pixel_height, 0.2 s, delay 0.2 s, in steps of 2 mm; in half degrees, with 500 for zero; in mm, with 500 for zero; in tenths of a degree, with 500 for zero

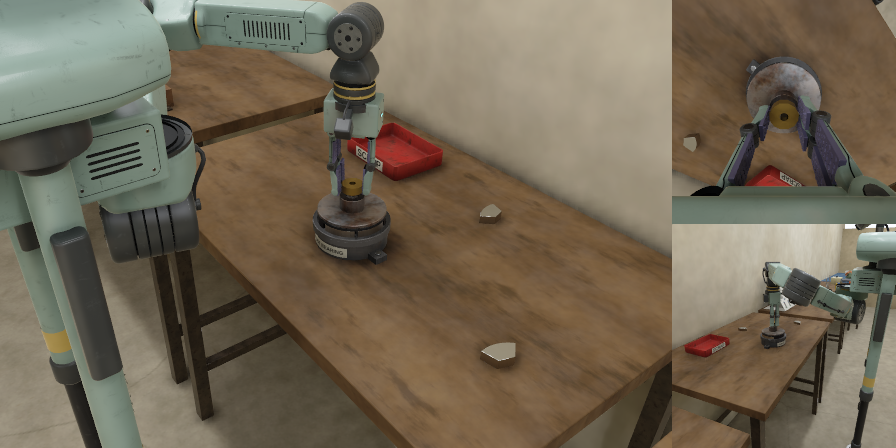R 29 528 925, 0 100 0, -97 0 24, 34. Base. Camera 1404, 0 55 83, 100 0 0

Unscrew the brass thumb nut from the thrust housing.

R351180439500392500466 B500500500
